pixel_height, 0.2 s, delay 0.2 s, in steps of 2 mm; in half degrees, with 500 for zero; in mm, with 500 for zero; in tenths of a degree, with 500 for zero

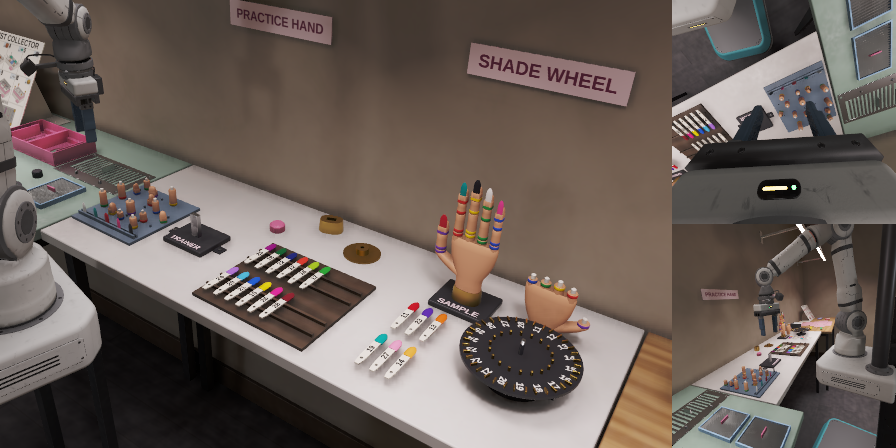R -509 501 1269, 0 100 0, -58 0 82, 61. Base. Camera 1558, 2 49 87, 100 -4 0

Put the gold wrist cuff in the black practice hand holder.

R144146510500523499496
